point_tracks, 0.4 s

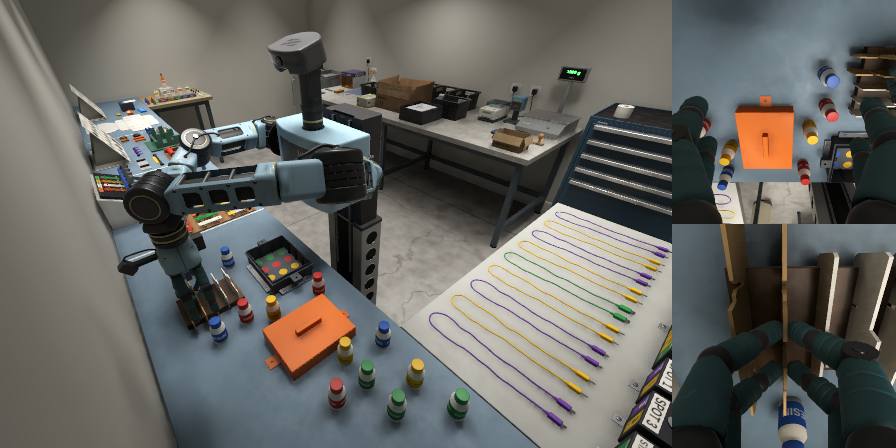R -430 207 932, 3 82 57, 78 -37 49, 0, tips 19 -7 132, 19 9 131, -19 9 131, -19 -9 131. L -289 137 627, 3 82 58, -62 -44 65, 112, tips 19 66 131, 19 -66 131, -19 -66 131, -19 66 131. Base. Camera 768, -3 -82 -57
0: (180.4, 261.8, 0.863)
1: (189.6, 293.1, 0.927)
2: (196.4, 289.8, 0.937)
3: (0.019, -0.007, 0.132)
4: (0.019, 0.009, 0.131)
5: (-0.019, 0.009, 0.131)
6: (-0.019, -0.009, 0.131)
10: (173.4, 244.2, 0.558)
11: (183.3, 272.4, 0.670)
12: (203.8, 310.2, 0.584)
13: (0.019, 0.066, 0.131)
14: (0.019, -0.066, 0.131)
15: (-0.019, -0.066, 0.131)
16: (-0.019, 0.066, 0.131)
base: (0.000, 0.000, 0.000)

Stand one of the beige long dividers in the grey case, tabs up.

0: (178.3, 256.4, 0.853)
1: (187.9, 288.4, 0.916)
2: (194.7, 285.2, 0.926)
3: (0.019, 0.009, 0.123)
4: (0.019, -0.013, 0.119)
5: (-0.019, -0.013, 0.119)
6: (-0.019, 0.014, 0.119)
10: (173.3, 244.3, 0.558)
11: (183.3, 272.5, 0.670)
12: (203.6, 310.3, 0.584)
